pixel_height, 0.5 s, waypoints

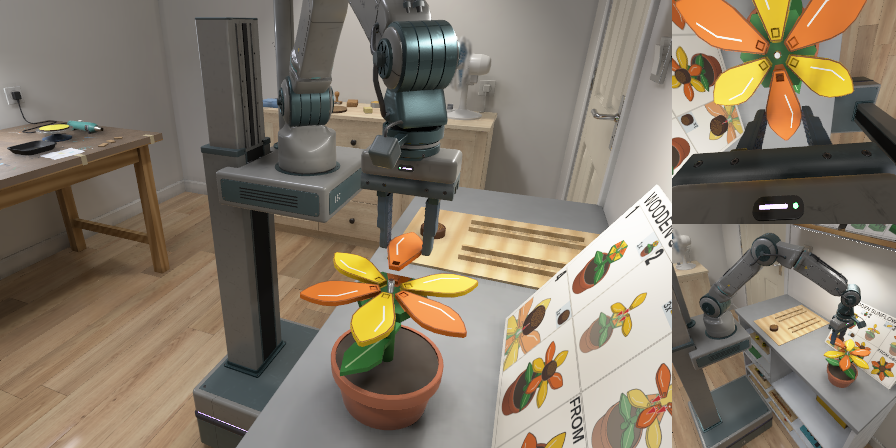R 92 256 511, 2 100 4, -92 1 39, 44. Base. Camera 460, 0 41 91, 100 0 0

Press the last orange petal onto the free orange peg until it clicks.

R406239203500500500488 B500500500
